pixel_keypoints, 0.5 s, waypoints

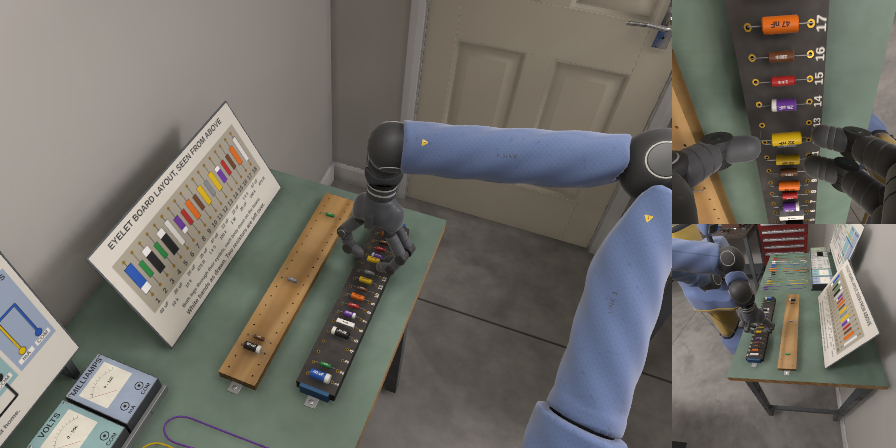R 77 82 1327, -7 80 60, 87 35 -35, 42, tips 0 -33 159, 15 34 161, -15 30 160. Base. Camera 1945, 0 -67 -75

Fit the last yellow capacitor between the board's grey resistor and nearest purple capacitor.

R539493507525552505544564508t500502499i500496499m500500500
